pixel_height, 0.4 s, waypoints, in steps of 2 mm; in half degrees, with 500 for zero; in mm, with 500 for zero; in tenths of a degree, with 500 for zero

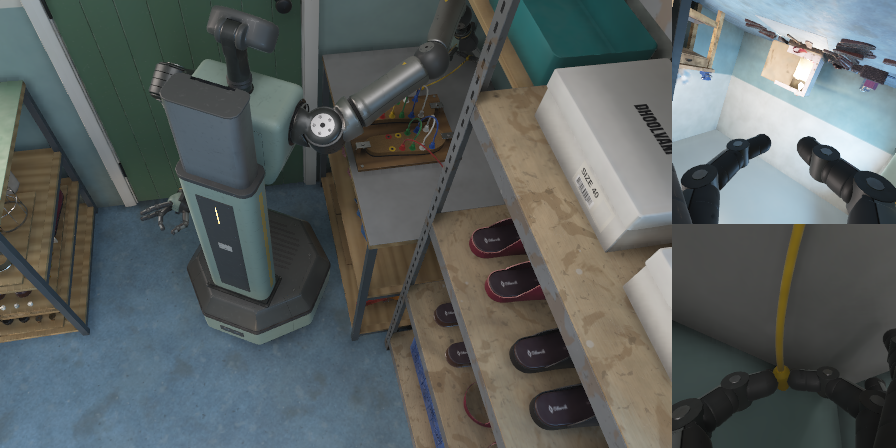R 521 1248 1510, 38 89 24, -74 14 66, 6, tips 0 -14 130, 23 85 142, 0 10 132, -23 78 145. L -544 1682 1043, -25 7 -97, 93 30 -22, 21, tips 0 20 145, 23 -101 130, 0 -19 147, -23 -102 129. Base. Camera 2089, 4 84 54, 100 -4 0

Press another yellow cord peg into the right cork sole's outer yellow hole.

R454051442471441480494t500525479i500493503m500464464r500499500 L168227204500500500499t500500500i500498499m500501500r500500500 B500500500
